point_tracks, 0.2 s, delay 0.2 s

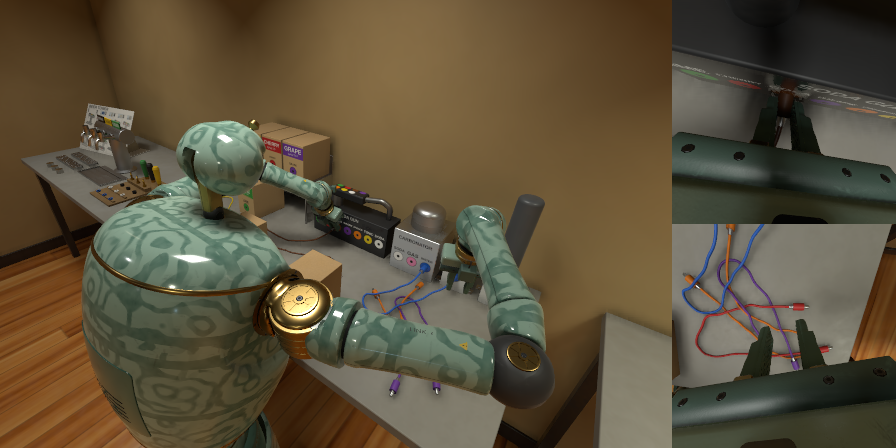R 297 151 804, 4 71 70, 96 17 -23, 29. L -5 10 1285, 27 54 80, 80 34 -50, 17. Base. Camera 732, 4 -86 -51
0: (469.0, 253.2, 0.720)
1: (446.6, 283.1, 0.809)
2: (467.4, 287.4, 0.798)
10: (324.7, 207.9, 1.189)
11: (337.5, 227.3, 1.276)
12: (330.0, 224.0, 1.294)
base: (0.000, 0.000, 0.000)

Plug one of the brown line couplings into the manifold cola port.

0: (468.9, 253.3, 0.720)
1: (446.6, 283.1, 0.809)
2: (467.4, 287.5, 0.798)
10: (324.8, 207.8, 1.188)
11: (338.7, 227.8, 1.272)
12: (328.8, 223.5, 1.296)
